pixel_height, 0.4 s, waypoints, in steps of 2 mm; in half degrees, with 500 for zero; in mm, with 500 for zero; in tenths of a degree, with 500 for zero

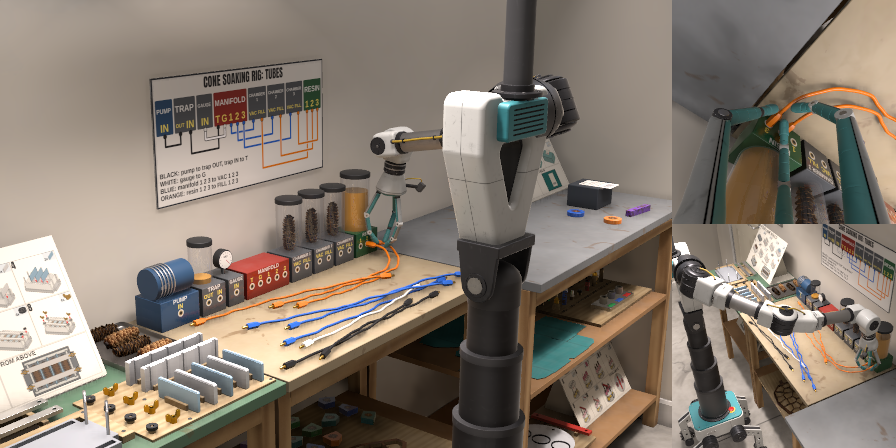R 130 744 2524, -14 99 7, -45 0 -89, 21, tips 0 -16 200, 17 9 199, -13 8 200. Base. Camera 1634, 0 26 96, 100 0 0

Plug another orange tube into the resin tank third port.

R385231460499514499499t500500500i498499500m500500500 B500500500
